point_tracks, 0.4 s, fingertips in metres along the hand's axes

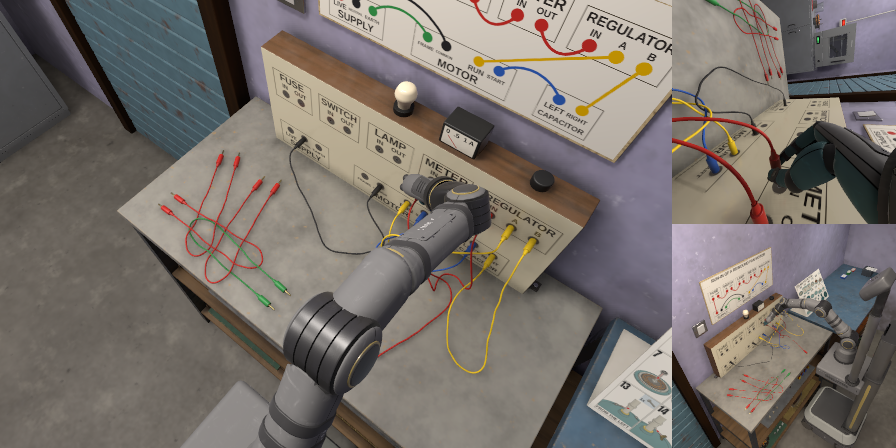R 171 -64 898, 35 -1 94, -81 -50 30, 2, tips 13 30 104, 13 51 106, 5 38 53. Base. Camera 1739, 0 -51 -86
0: (410.3, 186.1, 0.786)
1: (427.0, 193.0, 0.895)
2: (417.5, 187.7, 0.902)
3 thumb: (0.013, 0.030, 0.104)
4 index: (0.013, 0.051, 0.106)
5 middle: (0.005, 0.038, 0.053)
base: (0.000, 0.000, 0.000)

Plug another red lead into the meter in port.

0: (413.5, 183.3, 0.790)
1: (429.3, 190.1, 0.900)
2: (420.4, 185.3, 0.906)
3 thumb: (0.014, 0.039, 0.101)
4 index: (0.015, 0.040, 0.103)
